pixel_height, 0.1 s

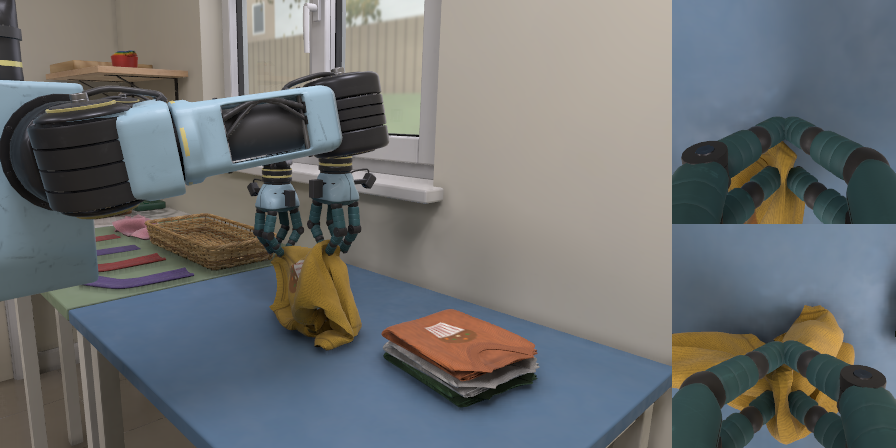R 0 239 946, 0 100 0, 63 0 -78, 0, tips 18 -5 131, 19 5 132, -19 9 130, -19 -9 130. L -116 274 1064, 0 100 0, 72 0 70, 0, tips 19 5 131, 19 -4 132, -19 -8 130, -19 9 130. Base. Camera 392, 0 21 98, 100 -1 0

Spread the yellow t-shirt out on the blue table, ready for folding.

R324252134500500500500t500523486i500465474m500471481r500530481 L270252103500500500500t500477486i500535475m500529481r500471481 B500500500
